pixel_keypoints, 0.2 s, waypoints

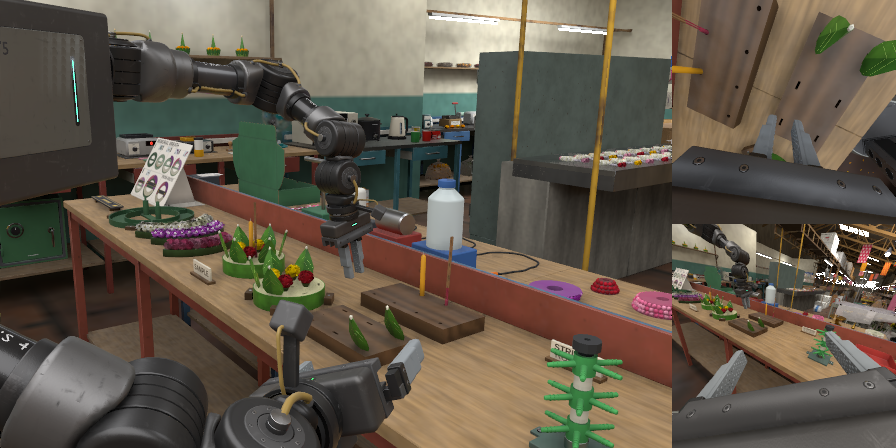R 22 139 612, 37 -14 92, 88 -26 -40, 110. L 39 99 1330, 17 94 29, -69 32 -65, 22. Camera 1397, 1 -97 -23

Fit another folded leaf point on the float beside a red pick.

R471783499 L514500458519584465533571463
